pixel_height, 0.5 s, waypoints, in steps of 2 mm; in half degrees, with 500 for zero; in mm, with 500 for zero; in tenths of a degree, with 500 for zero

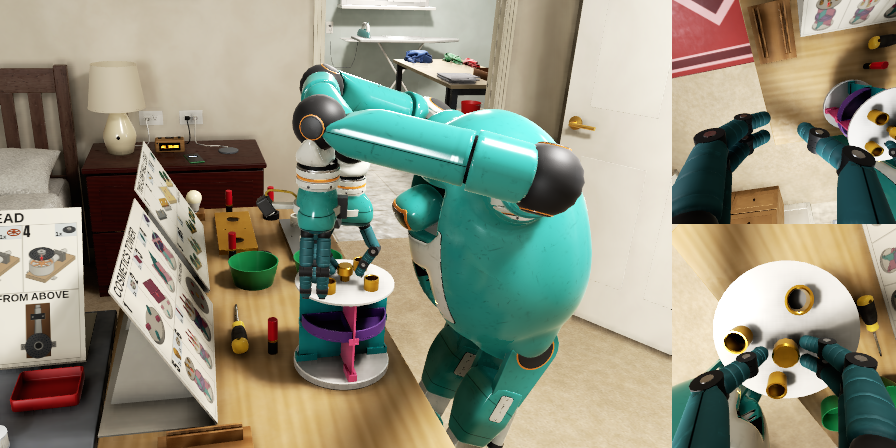R 36 513 1085, 1 100 -1, -95 1 30, 34, tips 0 -26 146, 12 25 146, -12 25 146. L -17 424 843, -1 100 1, 1 -1 100, 29, tips 0 24 146, 12 -23 147, -12 -23 147. Base. Camera 1524, 1 37 93, 100 -3 0

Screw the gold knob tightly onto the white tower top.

R345265505499373501499t500500500i500500500m500500500 L314280550t500501500i500500500m500500500 B500500500
